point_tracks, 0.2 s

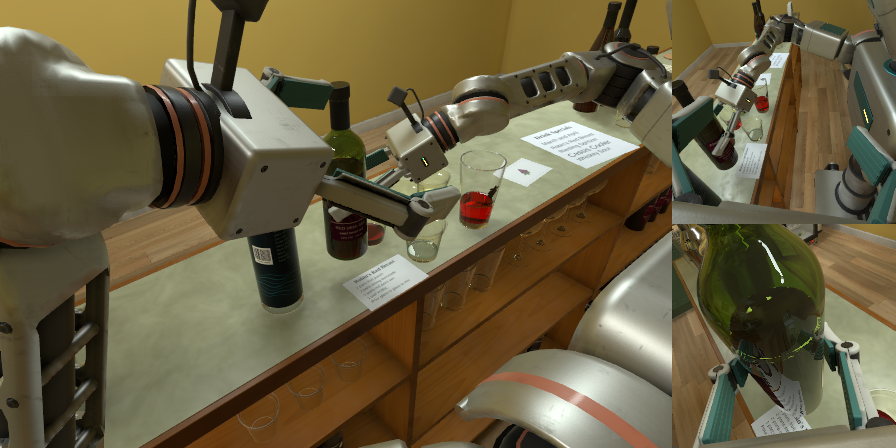R 3 -46 728, -83 51 22, -14 -57 81, 72. L 39 -68 372, 67 -15 73, 62 65 -44, 144. Camera 568, -5 -81 -59
0: (399.0, 156.6, 0.701)
1: (340.9, 210.9, 0.691)
2: (333.2, 182.0, 0.765)
10: (272.1, 145.0, 0.285)
11: (451.8, 203.6, 0.336)
12: (322.6, 92.5, 0.408)

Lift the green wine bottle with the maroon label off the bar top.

0: (412.8, 144.1, 0.688)
1: (355.2, 199.8, 0.682)
2: (345.9, 174.3, 0.748)
10: (291.3, 122.3, 0.290)
11: (448.4, 188.0, 0.350)
12: (346.9, 81.6, 0.407)
